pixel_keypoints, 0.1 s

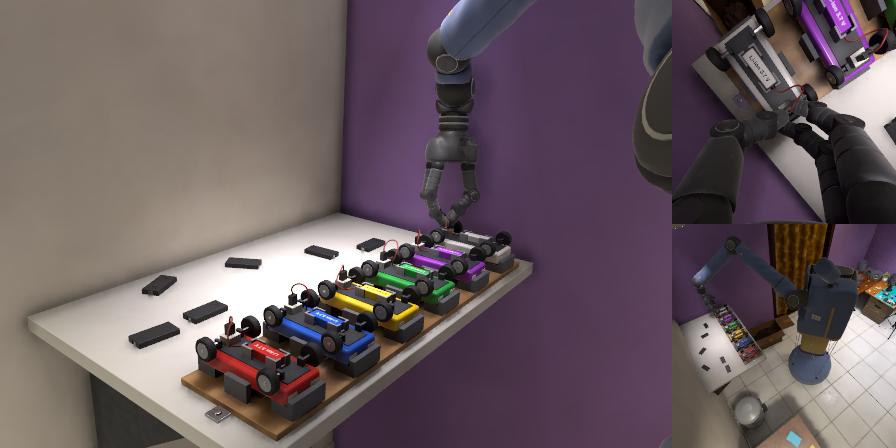R 235 -14 1194, -3 99 11, -97 0 -24, 0, tips 0 -5 173, 15 17 179, -15 2 174. Base. Camera 1231, 3 -95 -31

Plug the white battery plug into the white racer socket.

R614405500617491501606491500t500525485i500469485m500484491 B500500500
